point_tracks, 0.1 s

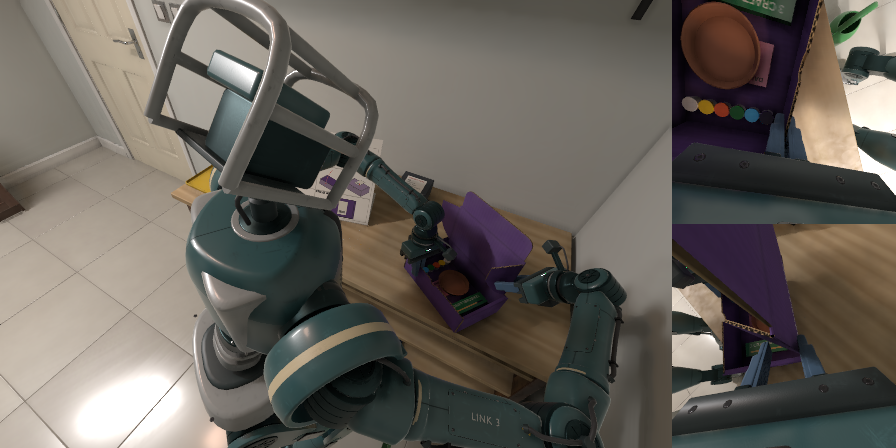R 435 149 762, -29 13 95, 90 -29 32, 36. L 242 140 899, 2 78 63, -91 28 -32, 2. Base. Camera 776, 3 -71 -71
0: (552.3, 284.7, 0.649)
1: (498.1, 285.6, 0.754)
2: (514.1, 277.9, 0.771)
10: (422.2, 240.0, 0.824)
11: (412.7, 271.1, 0.896)
12: (418.9, 268.6, 0.903)
base: (0.000, 0.000, 0.000)

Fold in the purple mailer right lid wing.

0: (549.4, 286.2, 0.660)
1: (496.8, 280.8, 0.766)
2: (508.8, 275.2, 0.780)
10: (422.5, 240.3, 0.823)
11: (413.3, 271.1, 0.895)
12: (418.9, 268.9, 0.902)
